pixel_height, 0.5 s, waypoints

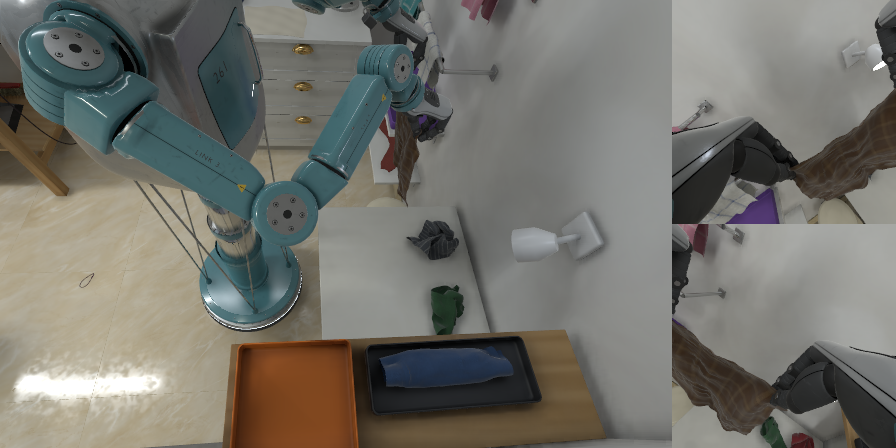R 222 523 541, 8 99 15, 99 -9 6, 0, tips 15 39 125, 21 48 125, 5 46 125. L 209 522 746, 10 99 -13, -99 9 -7, 0, tips 13 -42 125, 23 -48 125, 5 -50 125. Base. Camera 1079, 7 86 51, 100 -8 0

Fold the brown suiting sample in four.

R420131556500500500500t502520493i498487495m500494497 L404069557500500500500t504481493i496512495m500506497 B484513501
